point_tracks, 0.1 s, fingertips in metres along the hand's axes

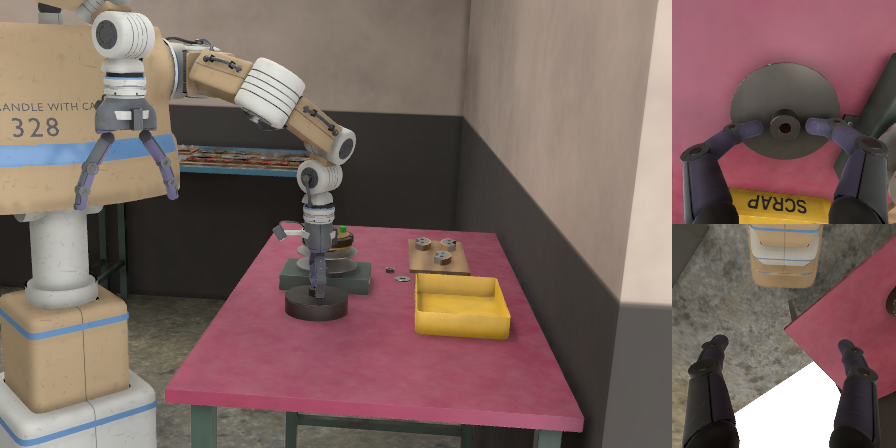R -313 -43 1134, -3 97 23, 76 -13 64, 126, tips 0 -74 146, 0 74 147. L -38 137 1473, -3 97 23, -13 -24 96, 45, tips 0 31 130, 0 -30 131. Base. Camera 513, 3 -97 -23
0: (125.2, 114.7, 1.106)
1: (80.5, 199.7, 1.088)
2: (171.1, 189.8, 1.181)
3 thumb: (0.000, -0.074, 0.146)
4 index: (0.000, 0.074, 0.147)
10: (317.3, 233.6, 1.445)
11: (314.2, 287.5, 1.504)
12: (317.7, 298.2, 1.442)
13 thumb: (0.000, 0.031, 0.130)
14 index: (0.000, -0.030, 0.131)
base: (0.000, 0.000, 0.000)

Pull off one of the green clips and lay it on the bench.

0: (125.1, 114.7, 1.106)
1: (80.4, 199.7, 1.088)
2: (171.0, 189.7, 1.181)
10: (317.4, 231.0, 1.443)
11: (314.3, 285.4, 1.501)
12: (317.6, 295.4, 1.442)
13 thumb: (0.000, 0.027, 0.130)
14 index: (0.000, -0.028, 0.131)
